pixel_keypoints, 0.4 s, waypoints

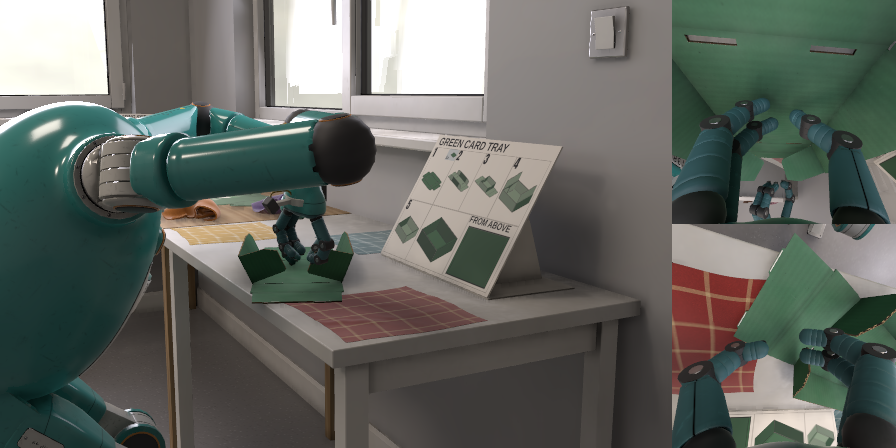R -55 63 1389, -1 94 34, -67 -26 70, 30, tips 0 -24 130, 12 23 131, -12 23 131. L -68 65 1628, 5 95 -31, 100 -3 7, 17, tips 0 15 145, 12 -24 149, -12 -14 147. Base. Camera 365, -1 -99 -17

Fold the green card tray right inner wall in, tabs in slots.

R468457500478559499458545501t500500500i500501500m500500500 L460467501472547501451548500t500500500i500485503m500500500 B500500500
